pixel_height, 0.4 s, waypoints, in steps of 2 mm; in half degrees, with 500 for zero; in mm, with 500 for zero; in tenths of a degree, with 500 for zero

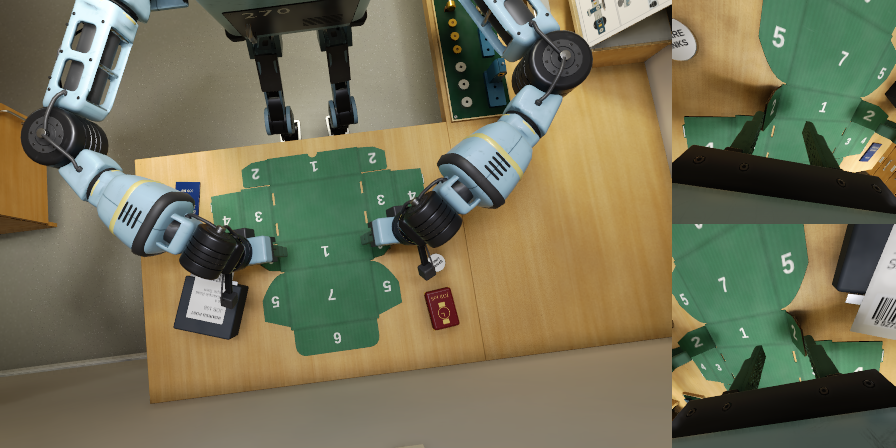R -144 874 52, 31 95 3, -94 31 -12, 55. L 87 873 86, -33 94 -5, -93 -33 -13, 55. Base. Camera 1827, 0 99 13, 100 0 0

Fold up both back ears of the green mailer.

R288250480502500486499 L358239480498500514499 B500500500
